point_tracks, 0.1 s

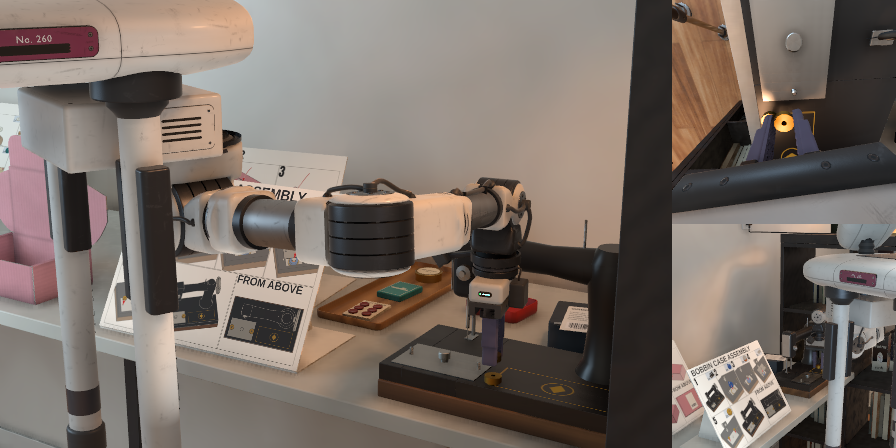R 226 186 1487, 1 97 26, 38 -24 89, 24. Base. Camera 1505, 0 -97 -26
0: (494.3, 272.4, 1.457)
1: (487.8, 357.3, 1.468)
2: (495.2, 346.7, 1.507)
base: (0.000, 0.000, 0.000)

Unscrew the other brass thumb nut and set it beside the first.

0: (511.5, 284.6, 1.428)
1: (505.6, 367.8, 1.451)
2: (510.8, 363.0, 1.467)
